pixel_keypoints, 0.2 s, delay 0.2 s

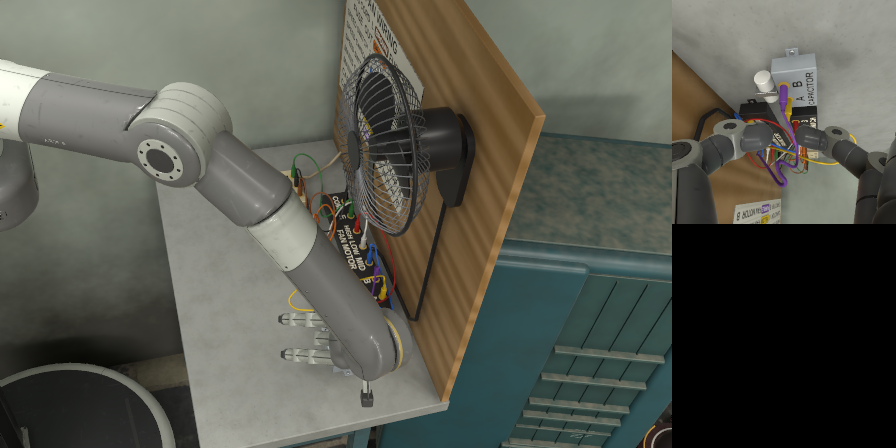R 35 200 1338, -7 12 99, -100 -3 -7, 20, tips 0 -23 157, 30 119 162, 0 20 160, -30 125 157. Base. Camera 1211, 7 -68 -73

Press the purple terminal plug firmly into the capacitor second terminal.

R526671505529668504510668504t500500500i500505494m500500500 B500500500
